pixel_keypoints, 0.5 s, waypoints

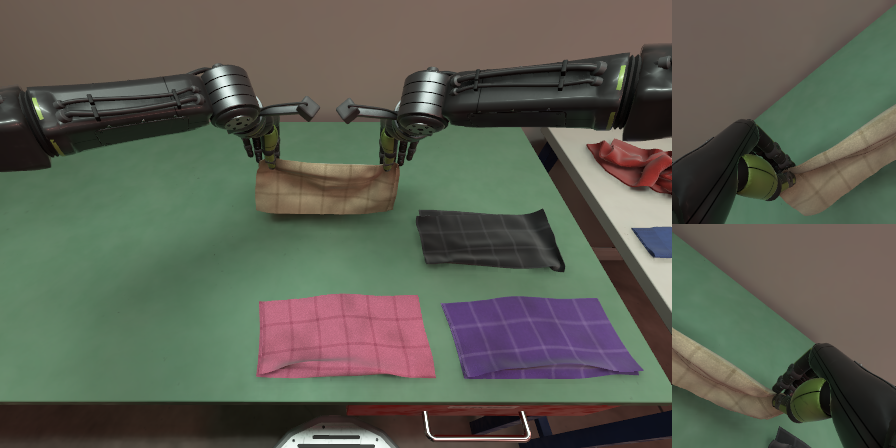R 101 -123 641, -1 60 80, 1 -80 60, 0, tips 15 38 125, 21 52 126, 3 49 126, -13 47 122, -28 49 110. L -125 -129 644, -1 61 79, -1 79 -61, 0, tips 14 -37 125, 21 -50 125, 4 -49 125, -12 -47 122, -28 -49 109. Base. Head 0 52. Camera 1403, 0 -62 -79

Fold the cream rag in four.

R555290545547376543546367542t503521492i499489496m501494497r500500500l500501500 L426287541436373540437363538t503480493i499511496m500504498r500501500l500499500 B500500500 E500500
